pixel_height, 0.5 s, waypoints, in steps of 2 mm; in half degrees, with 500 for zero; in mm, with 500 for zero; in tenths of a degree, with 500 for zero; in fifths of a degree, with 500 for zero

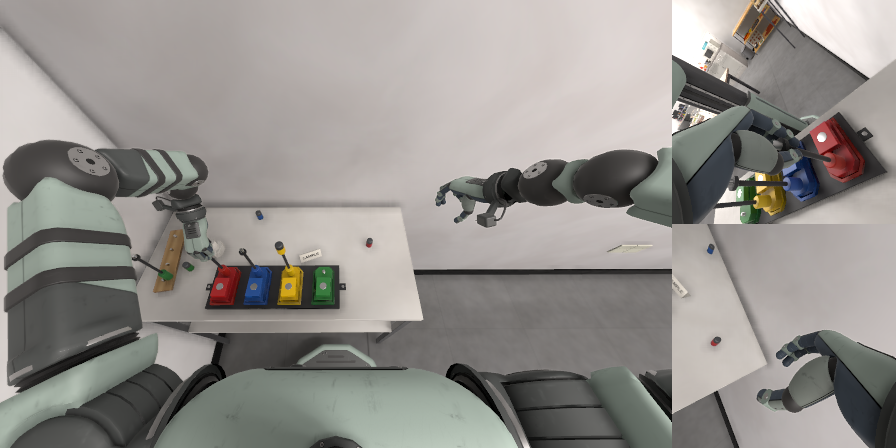R 270 424 325, 0 100 0, -42 0 91, 43, tips 13 11 104, 20 67 106, 6 67 105, -8 34 55. L -364 572 282, 1 100 1, -21 0 98, 0, tips 14 -31 104, 20 -45 105, 5 -43 105, -8 -34 53. Base. Head 0 56. Camera 1556, 0 83 56, 100 0 0

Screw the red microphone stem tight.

R449209565500500500501t500500500i500500500m500500500r500500500 L207253492500629500501t500495499i499503498m500503499r500499497 B500500500
